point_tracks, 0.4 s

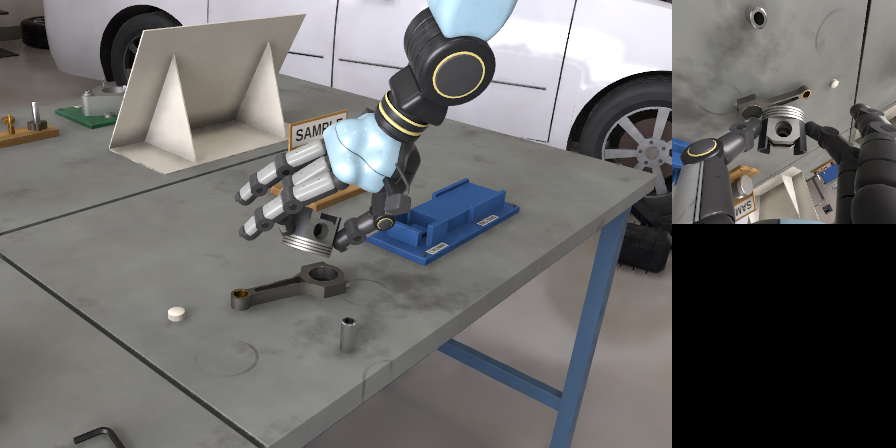R -23 6 879, -51 67 54, -84 -25 -48, 55, tips 0 -41 176, 30 95 176, 0 37 178, -30 95 176. Camera 490, 5 -91 -42
0: (367.4, 160.2, 0.814)
1: (341.6, 235.1, 0.897)
2: (291.0, 220.3, 0.861)
3: (0.000, -0.041, 0.176)
4: (0.030, 0.095, 0.176)
5: (0.000, 0.037, 0.178)
6: (-0.030, 0.095, 0.176)

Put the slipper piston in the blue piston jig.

0: (385.0, 143.4, 0.845)
1: (351.6, 222.7, 0.911)
2: (312.5, 204.5, 0.888)
3: (0.000, -0.026, 0.173)
5: (0.000, 0.014, 0.172)
